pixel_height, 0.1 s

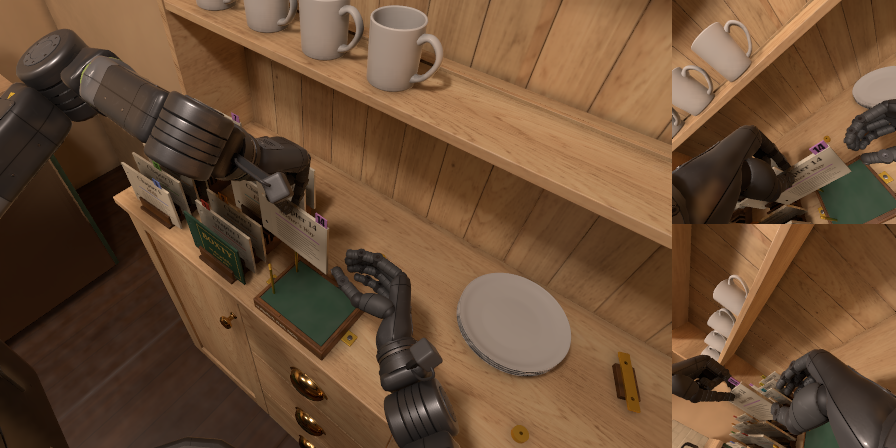R 32 515 362, -78 0 63, 63 0 78, 19, tips 15 30 124, 21 64 125, 4 64 125, -13 65 121, -28 66 109. L -53 457 433, 5 100 7, -62 9 -78, 0, tips 15 -40 124, 16 -54 125, 6 -45 63, -10 -43 56, -22 -41 51. Base. Camera 726, 2 76 65, 100 -3 0

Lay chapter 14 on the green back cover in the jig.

R346265211500500500501t500500500i500500500m500500500r500500500 L294206269500500500501t501485495i502514494m500500500r500500500l501501500 B500500500
